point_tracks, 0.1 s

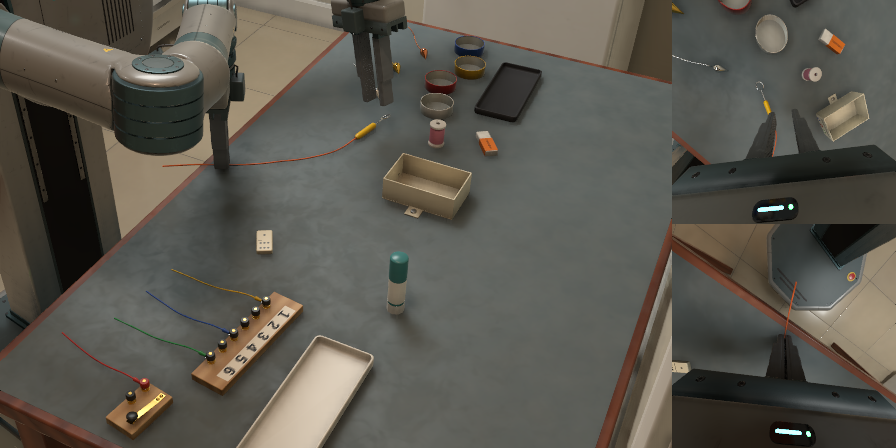R -191 -107 1484, -1 77 63, 0 -63 77, 1. L 71 -219 1512, 13 87 47, 67 27 -69, 30. Camera 1653, 1 -77 -63
0: (215.7, 96.8, 1.407)
1: (220.1, 162.4, 1.475)
2: (221.4, 155.1, 1.492)
10: (368.5, 25.5, 1.455)
11: (387.0, 96.9, 1.494)
12: (366.4, 92.0, 1.529)

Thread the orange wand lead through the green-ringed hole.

0: (215.3, 97.8, 1.408)
1: (219.6, 163.6, 1.476)
2: (221.0, 155.9, 1.493)
10: (368.2, 25.7, 1.455)
11: (386.8, 97.1, 1.494)
12: (366.2, 92.2, 1.529)
